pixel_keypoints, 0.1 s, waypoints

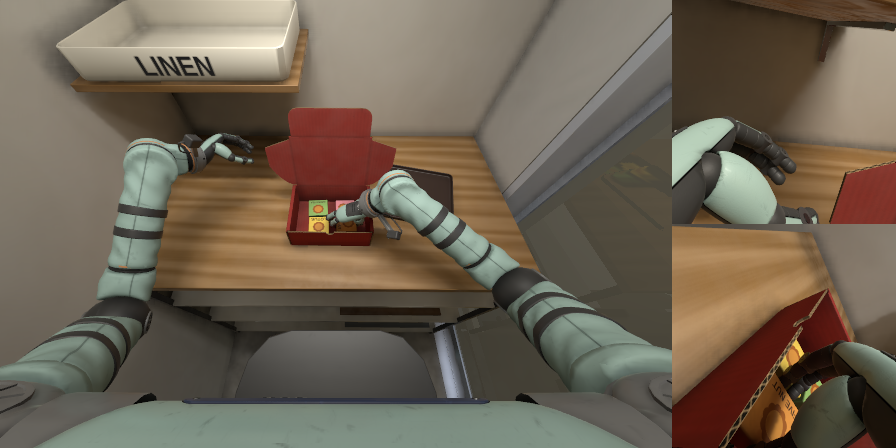R 28 0 631, 0 29 96, -100 0 0, 51, tips 13 8 105, 18 71 105, 4 71 105. L -217 -174 573, 79 13 59, 25 82 -52, 32, tips 13 -17 104, 18 -61 105, 3 -61 105. Base. Head 0 52. Camera 1389, 0 -54 -84

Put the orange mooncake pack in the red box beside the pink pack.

R511479514519501511498501512t501512500i500493500m499496500 L357369500413406496412383503t500502500i500500500m500499500 B500500500 E502499
